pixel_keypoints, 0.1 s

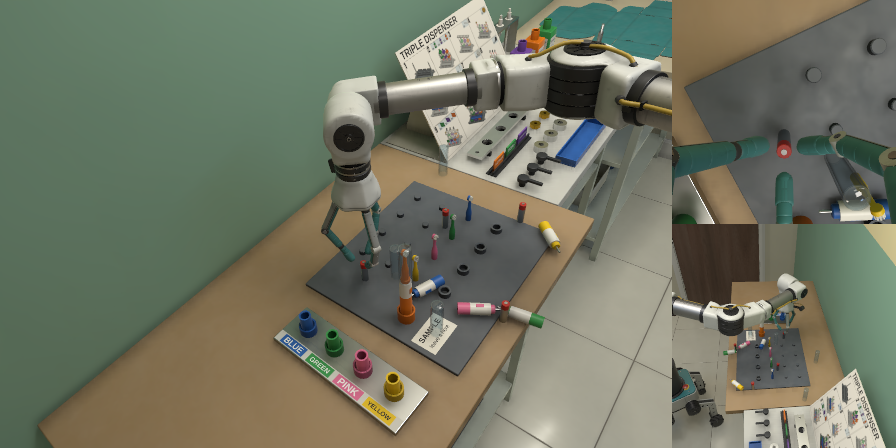R 52 63 944, 11 73 67, 99 -3 -13, 27, tips 0 -21 199, 17 10 199, -17 10 199. Base. Camera 1610, -11 -73 -67

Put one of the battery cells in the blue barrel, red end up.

R521488512516556511536555512t500506499i492495498m507495498 B500500500
